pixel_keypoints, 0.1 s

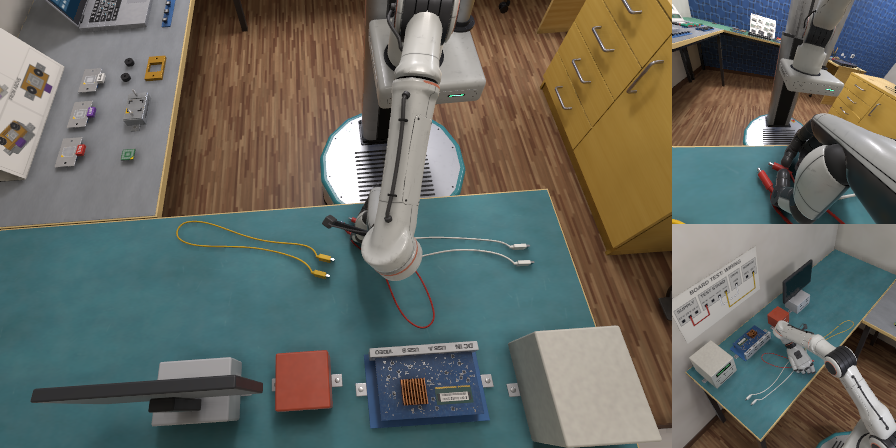R 58 0 936, -28 29 91, 40 -83 39, 0, tips 25 53 153, 27 79 155, 9 61 101, -14 57 90, -30 56 81. Base. Camera 841, -4 -43 -90

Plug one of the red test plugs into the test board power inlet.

R541474500520505498525491501t500505498i500495498m500500495r500500496l501501497 B500500500
